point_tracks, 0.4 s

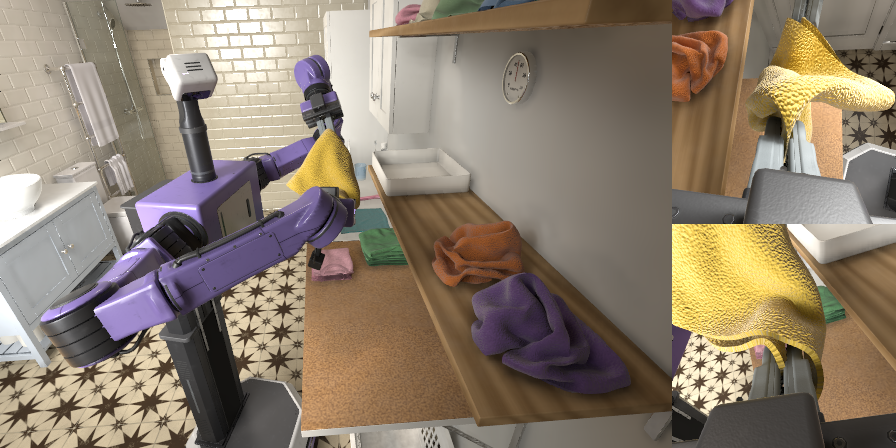R 1 -33 728, 15 -11 98, 99 3 -15, 7. L -12 -194 835, 24 93 -27, -94 29 16, 8. Base. Camera 1647, -3 -88 -47
0: (325.8, 211.8, 0.610)
1: (329.4, 207.2, 0.730)
2: (342.0, 207.5, 0.726)
10: (318.8, 101.4, 0.867)
11: (324.5, 144.8, 0.838)
12: (335.3, 141.1, 0.833)
base: (0.000, 0.000, 0.000)

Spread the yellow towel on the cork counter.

0: (324.6, 170.8, 0.559)
1: (327.6, 192.3, 0.677)
2: (339.8, 192.5, 0.674)
10: (323.3, 110.4, 0.875)
11: (325.9, 152.9, 0.840)
12: (335.8, 150.2, 0.836)
